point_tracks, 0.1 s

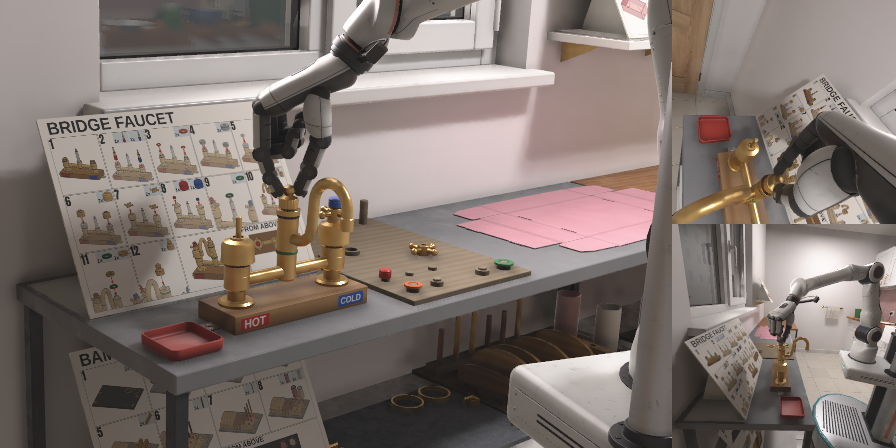R -68 -59 1615, -5 97 25, -100 -6 5, 0, tips 15 51 177, 28 81 178, 9 63 100, -14 58 89, -31 58 79. Base. Camera 559, 4 -96 -26
0: (290.7, 99.6, 1.586)
1: (294.6, 182.8, 1.615)
2: (280.5, 182.0, 1.616)
3: (0.015, 0.051, 0.177)
4: (0.028, 0.081, 0.178)
5: (0.009, 0.063, 0.100)
6: (-0.014, 0.058, 0.089)
7: (-0.031, 0.058, 0.079)
base: (0.000, 0.000, 0.000)

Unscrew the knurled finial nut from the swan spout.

0: (290.8, 100.3, 1.586)
1: (294.6, 183.5, 1.615)
2: (280.8, 182.6, 1.616)
3: (0.017, 0.071, 0.172)
4: (0.030, 0.062, 0.172)
5: (0.009, 0.063, 0.099)
6: (-0.014, 0.058, 0.088)
7: (-0.030, 0.058, 0.079)
